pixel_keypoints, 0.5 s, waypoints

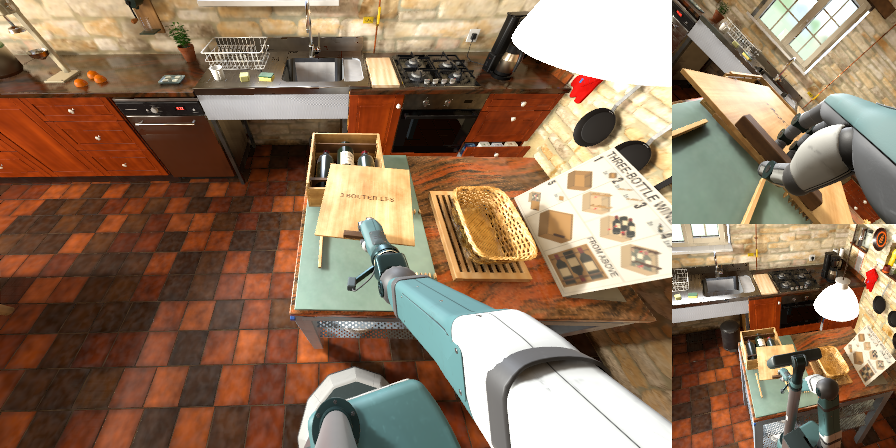R 83 38 639, -3 15 99, -13 -98 14, 13, tips 23 36 124, 23 66 125, 3 61 124. Base. Head 75 55. Camera 1641, 0 -57 -82

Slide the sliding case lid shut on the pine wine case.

R524542453518549464516538460t497525490i499484495m501487493 B500500500 E499500
